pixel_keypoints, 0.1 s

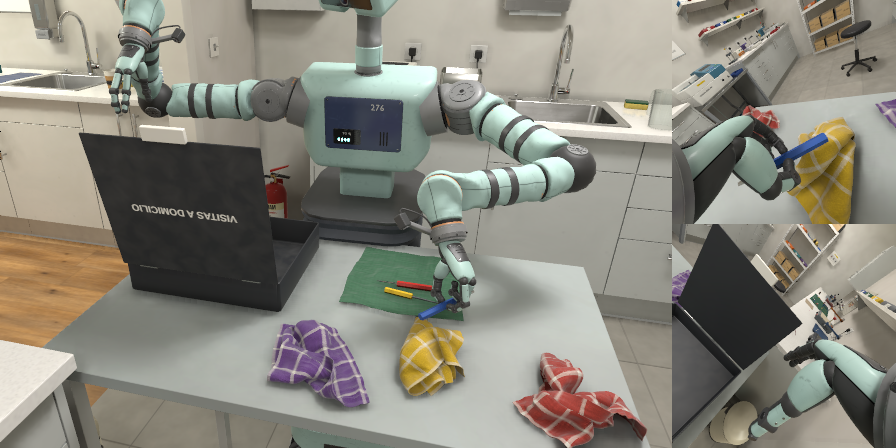R -413 -250 1057, -1 90 43, -20 42 -88, 81, tips 13 -10 103, 18 89 104, 3 90 105. L 189 146 883, -23 93 28, -55 -36 75, 2, tips 15 -28 90, 16 -48 91, 5 -37 55. Base. Camera 598, 1 -90 -43

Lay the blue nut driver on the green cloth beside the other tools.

R291227500313311500287326500 L625522519600611520606618524t500497498i501503499m500500500 B500500500
